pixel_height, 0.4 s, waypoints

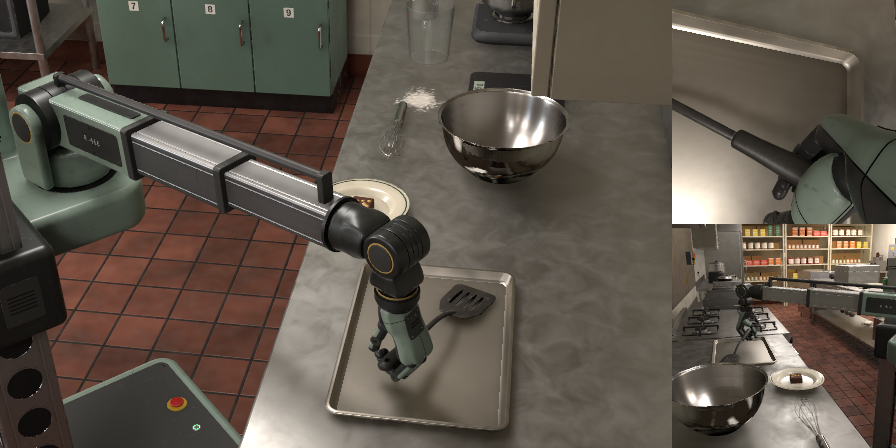R 51 1031 1194, -46 80 38, 64 60 -48, 5, tips 15 27 125, 20 52 120, 5 42 102, -10 38 93. Camera 1073, -1 55 84, 100 2 0

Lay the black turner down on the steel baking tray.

R393366027479502466495t500500500i501488498m500502508r500501508
